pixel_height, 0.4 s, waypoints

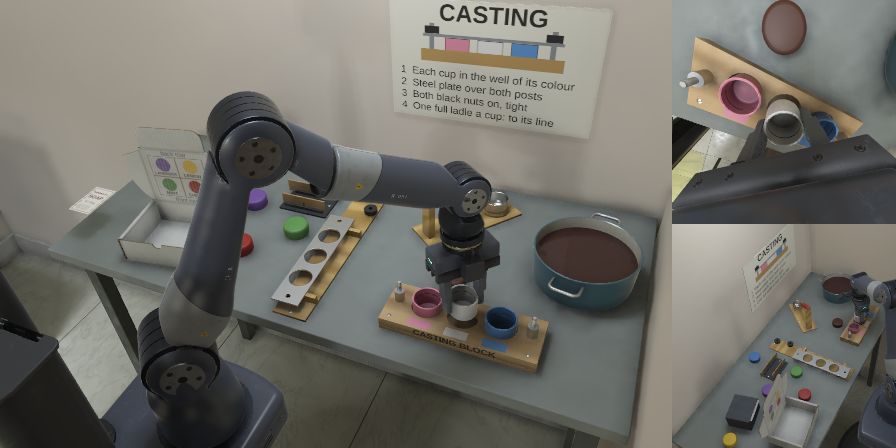R 142 757 710, 3 100 -7, 95 -1 31, 48. Base. Camera 824, -6 62 78, 99 10 0

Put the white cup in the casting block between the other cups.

R462303056500500500499 B500500500
